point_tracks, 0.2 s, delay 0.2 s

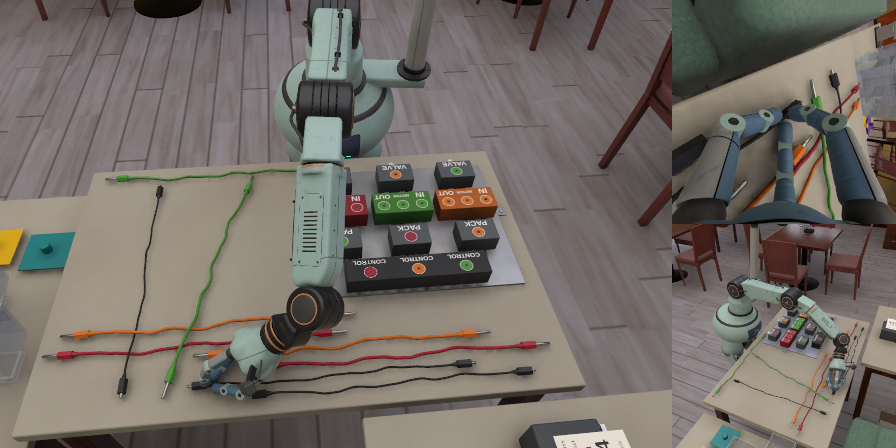R -219 283 895, -74 58 33, -56 -81 18, 10, tips 0 -11 145, 12 7 146, -11 8 146. Base. Camera 884, 1 -65 -76
0: (259.3, 347.3, 0.855)
1: (217.5, 387.9, 0.892)
2: (208.9, 373.4, 0.898)
3: (0.000, -0.011, 0.145)
4: (0.012, 0.007, 0.146)
5: (-0.011, 0.008, 0.146)
base: (0.000, 0.000, 0.000)

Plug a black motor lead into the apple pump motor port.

0: (259.6, 347.8, 0.859)
1: (216.8, 385.6, 0.898)
2: (210.9, 375.7, 0.902)
3: (0.000, -0.007, 0.147)
4: (0.009, 0.004, 0.147)
5: (-0.008, 0.004, 0.146)
